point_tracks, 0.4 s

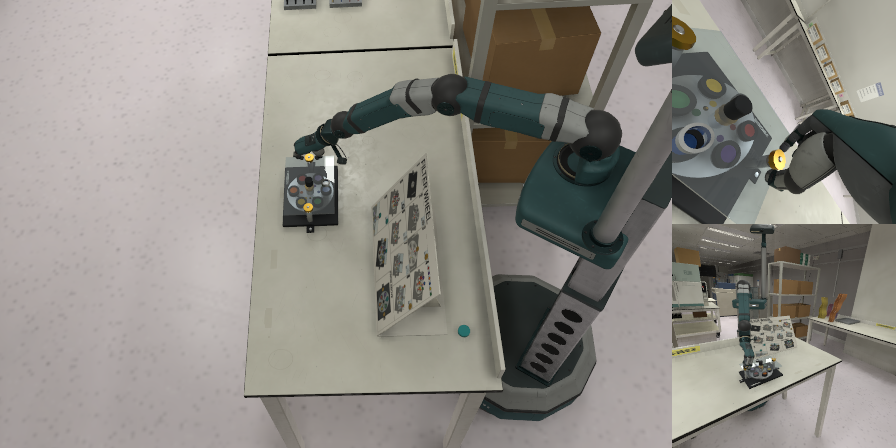R -82 -208 1984, 4 25 97, -100 2 4, 19, tips 15 23 124, 15 72 125, 6 43 74. Base. Camera 2565, -6 -52 -85
0: (305.1, 141.4, 1.868)
1: (314.7, 155.8, 1.984)
2: (302.2, 156.1, 1.985)
3: (0.015, 0.023, 0.124)
4: (0.015, 0.072, 0.125)
5: (0.006, 0.043, 0.074)
base: (0.000, 0.000, 0.000)

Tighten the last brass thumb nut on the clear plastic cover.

0: (310.0, 151.4, 1.865)
1: (313.7, 155.4, 1.986)
2: (303.4, 157.8, 1.983)
3: (0.015, 0.028, 0.124)
4: (0.015, 0.067, 0.125)
